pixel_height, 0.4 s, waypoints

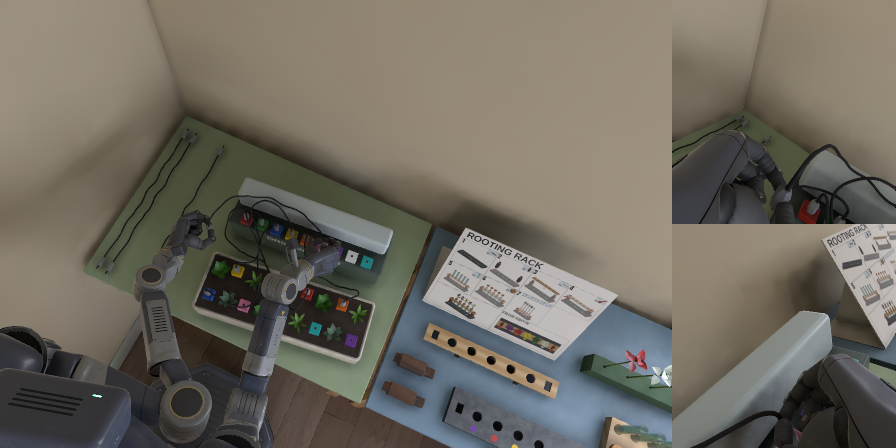R 75 1319 458, -2 65 76, 100 0 2, 0, tips 18 40 106, 19 52 108, 7 43 66, -10 40 59, -21 40 54. L -211 1236 453, 73 59 36, 44 0 -90, 1, tips 16 -35 105, 19 -57 108, 6 -45 63, -10 -43 56, -22 -42 51. Base. Camera 1477, 8 93 36, 100 -8 0

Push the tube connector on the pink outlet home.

R322241139499499500500t505526478i507474475m500501497r499502498l500501498 L212226241500500500499t504482490i504518488m500500500r500500500l500500500 B500500500
